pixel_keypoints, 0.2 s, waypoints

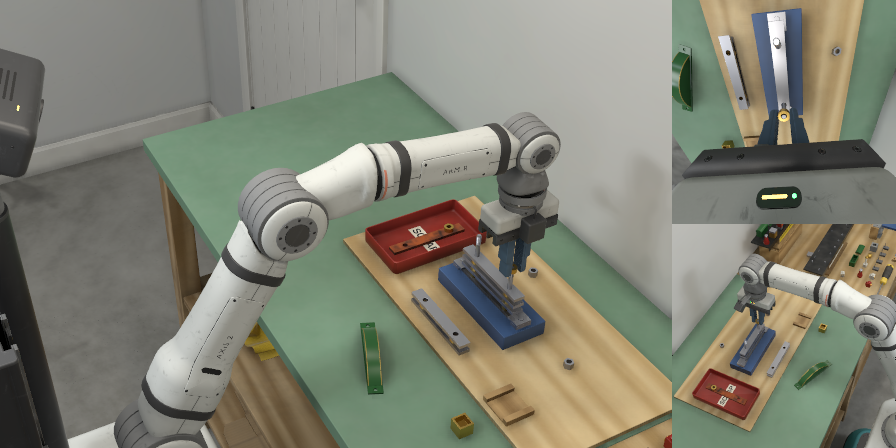R 272 63 1577, 1 79 61, 89 -29 36, 16. Base. Camera 1154, -1 -79 -62

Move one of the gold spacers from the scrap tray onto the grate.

R680484509667579511678573507 B500500500
